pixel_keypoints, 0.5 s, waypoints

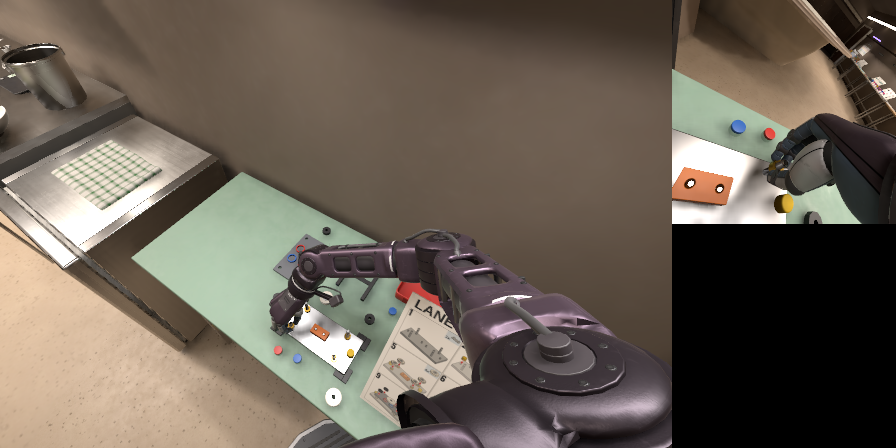R -109 241 721, 0 62 78, -81 46 -37, 9, tips 13 27 105, 20 48 105, 6 49 105, -9 34 50, -18 34 45. Base. Camera 758, 0 -62 -78

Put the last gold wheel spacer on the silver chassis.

R448621516458648512451654517t501507498i499495498m500498499r500500500l501500501 B500500500
